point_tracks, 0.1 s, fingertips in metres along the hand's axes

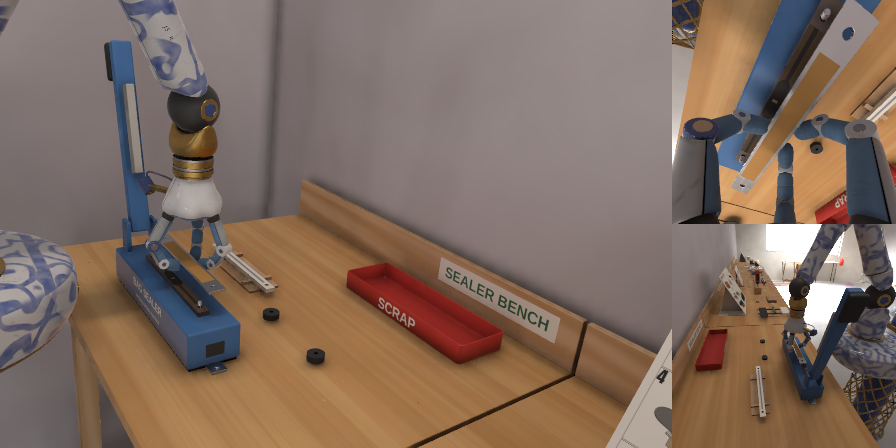R -226 67 939, -9 94 33, 82 -12 57, 27, tips 0 -27 133, 16 11 131, -15 11 131. Base. Camera 490, 9 -94 -33
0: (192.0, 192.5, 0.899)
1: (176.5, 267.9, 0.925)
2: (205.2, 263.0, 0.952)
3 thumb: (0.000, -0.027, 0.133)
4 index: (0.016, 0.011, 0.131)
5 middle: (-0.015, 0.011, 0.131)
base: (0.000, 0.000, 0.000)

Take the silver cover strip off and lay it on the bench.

0: (222.8, 195.0, 0.899)
1: (209.8, 269.5, 0.929)
2: (229.0, 266.4, 0.947)
3 thumb: (0.000, -0.021, 0.131)
4 index: (0.014, 0.008, 0.129)
5 middle: (-0.013, 0.007, 0.129)
